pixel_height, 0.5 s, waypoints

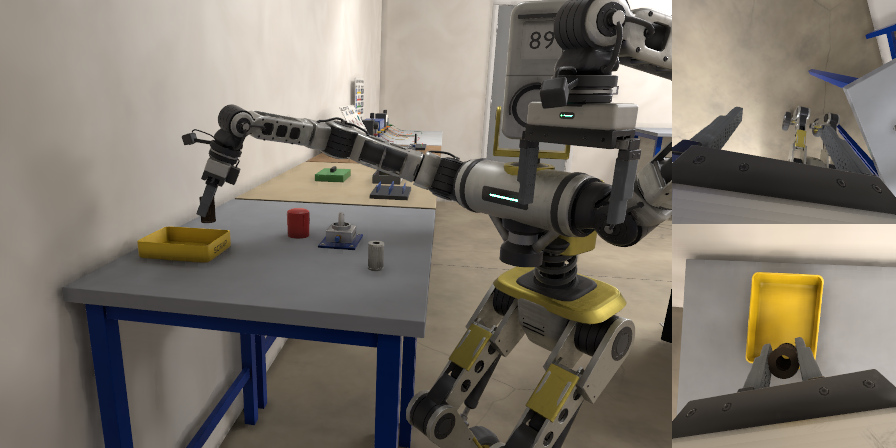R -296 263 1096, -38 92 -4, -9 0 100, 31. L 287 136 605, 0 100 0, -54 0 84, 110. Base. Camera 365, 0 26 97, 100 0 0

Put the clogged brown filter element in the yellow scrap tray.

R194210099499499500492 L567202229500500500500 B500500500
